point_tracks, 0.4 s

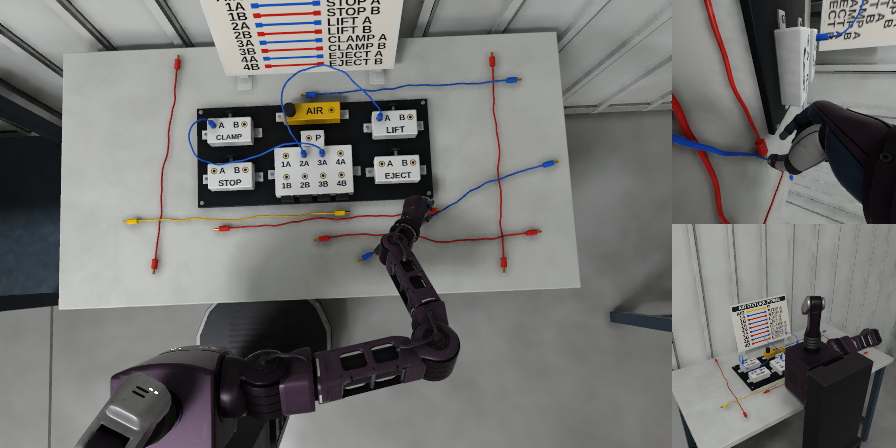R 232 -35 1232, 69 0 72, -11 -99 11, 14, tips 13 21 105, 13 58 105, 5 36 62, -8 34 55, -18 32 50. Base. Camera 2113, -1 -11 -99
0: (397.7, 208.3, 1.145)
1: (426.7, 215.7, 1.230)
2: (425.0, 202.8, 1.234)
3: (0.013, 0.021, 0.105)
4: (0.013, 0.058, 0.105)
5: (0.005, 0.036, 0.062)
6: (-0.008, 0.034, 0.055)
7: (-0.018, 0.032, 0.050)
base: (0.000, 0.000, 0.000)

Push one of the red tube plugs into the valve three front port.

0: (397.7, 207.4, 1.145)
1: (426.7, 215.0, 1.230)
2: (425.0, 201.9, 1.234)
6: (-0.008, 0.033, 0.055)
7: (-0.017, 0.033, 0.050)
